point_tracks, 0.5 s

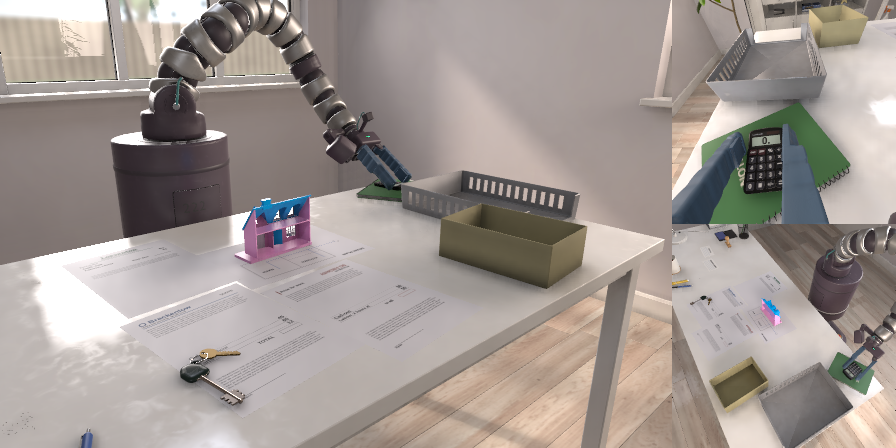R 157 -116 1473, 57 75 -34, -68 19 -71, 65. Camera 381, 0 -95 -31
0: (365.6, 152.1, 1.514)
1: (399.5, 180.1, 1.503)
2: (381.3, 184.1, 1.443)

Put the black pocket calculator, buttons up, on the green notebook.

0: (365.5, 144.2, 1.503)
1: (398.2, 172.7, 1.488)
2: (382.7, 175.8, 1.437)
